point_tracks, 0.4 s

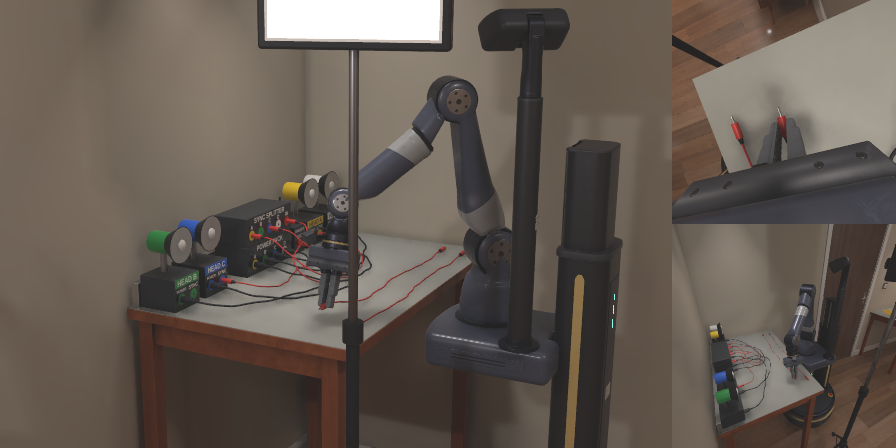R -22 174 2225, -17 99 -2, -85 -13 51, 10. Base. Camera 1563, 0 -97 -25
0: (334.4, 248.0, 2.228)
1: (331.0, 302.0, 2.217)
2: (319.6, 299.7, 2.233)
base: (0.000, 0.000, 0.000)

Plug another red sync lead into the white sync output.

0: (334.6, 208.7, 2.265)
1: (324.2, 260.5, 2.263)
2: (318.8, 258.6, 2.278)
